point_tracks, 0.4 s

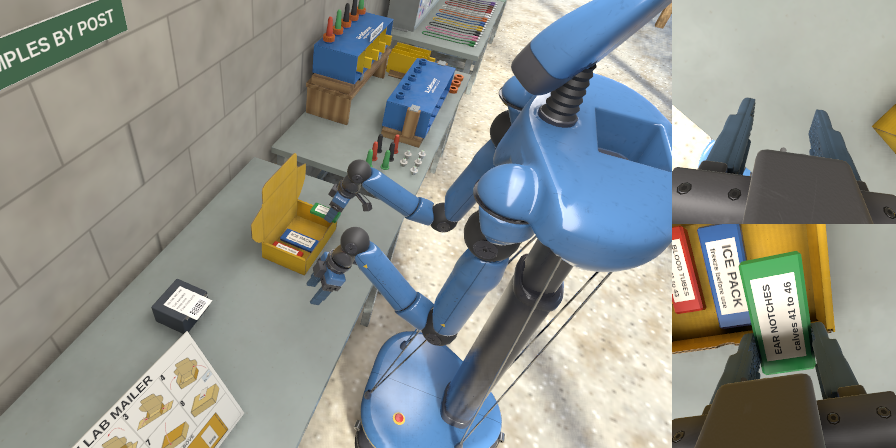R -13 -38 1579, -38 56 73, 39 -62 68, 49. L -61 192 1290, -49 66 57, -20 -72 67, 52. Base. Camera 1207, 9 -71 -70
0: (345.0, 190.9, 1.491)
1: (327.2, 218.3, 1.555)
2: (335.1, 206.3, 1.602)
10: (334.2, 264.9, 1.222)
11: (311.3, 280.4, 1.314)
12: (315.6, 301.3, 1.266)
base: (0.000, 0.000, 0.000)

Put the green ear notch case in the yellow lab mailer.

0: (325.1, 186.7, 1.511)
1: (309.9, 214.1, 1.578)
2: (318.0, 203.0, 1.622)
10: (334.4, 265.0, 1.222)
11: (311.4, 280.5, 1.314)
12: (315.7, 301.3, 1.266)
